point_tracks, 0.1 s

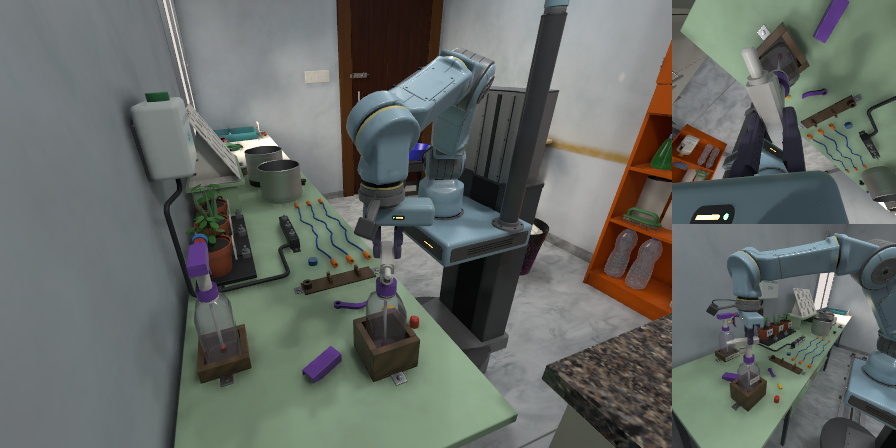R 74 43 525, 5 89 44, -99 -1 13, 21. Camera 523, -4 -89 -45
0: (380.8, 179.6, 0.472)
1: (392.3, 249.1, 0.522)
2: (367.5, 248.6, 0.528)

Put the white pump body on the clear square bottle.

0: (381.9, 178.5, 0.476)
1: (386.1, 248.9, 0.524)
2: (375.3, 245.8, 0.534)
